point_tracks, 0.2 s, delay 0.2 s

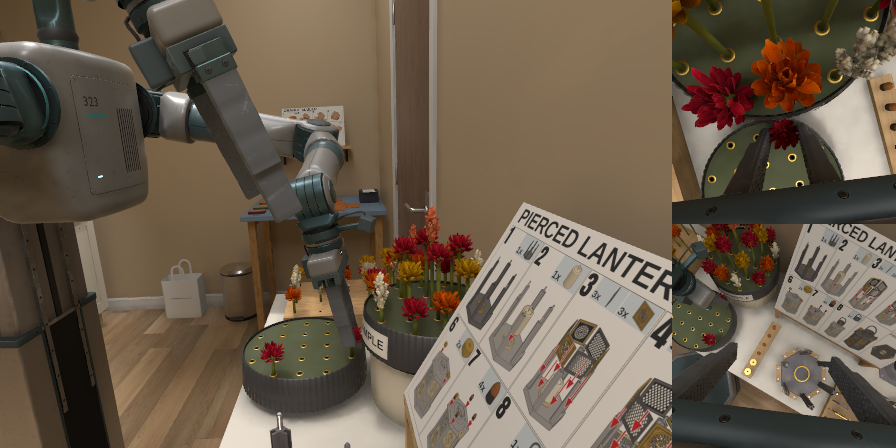R -69 -30 398, 40 85 34, 37 19 -91, 128. L 25 198 741, 26 95 19, -13 23 -97, 38. Base. Camera 475, -5 -97 -23
0: (201.5, 71.8, 0.357)
1: (250.5, 184.1, 0.466)
2: (283.7, 203.4, 0.331)
10: (331.5, 271.2, 0.719)
11: (347.1, 340.5, 0.713)
12: (350.2, 324.8, 0.770)
base: (0.000, 0.000, 0.000)

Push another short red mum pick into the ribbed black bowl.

0: (201.8, 72.0, 0.357)
1: (250.9, 184.2, 0.466)
2: (284.2, 203.6, 0.331)
10: (331.9, 271.7, 0.719)
11: (347.1, 342.6, 0.708)
12: (350.6, 323.9, 0.775)
